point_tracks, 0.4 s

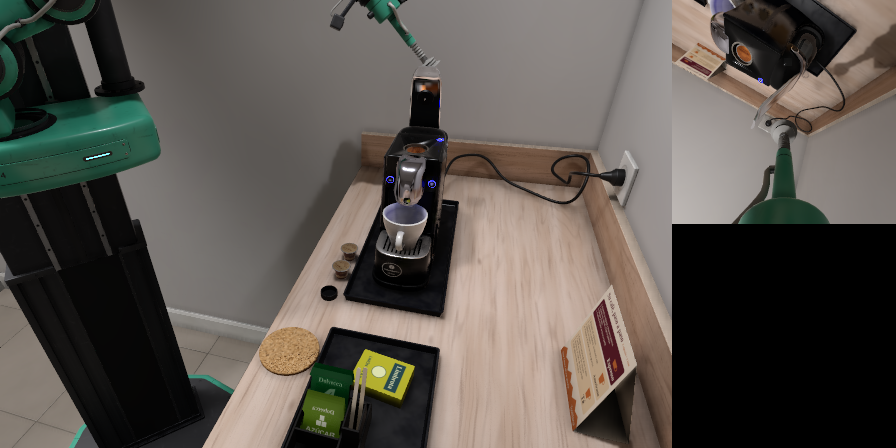R 189 -309 894, 66 72 24, -16 -18 97, 40. Camera 583, -3 -84 -55
0: (392.2, 17.7, 0.866)
1: (435.6, 64.9, 0.865)
2: (424.7, 69.7, 0.923)

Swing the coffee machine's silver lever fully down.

0: (386.2, 23.9, 0.840)
1: (431.1, 72.5, 0.839)
2: (420.2, 77.0, 0.897)
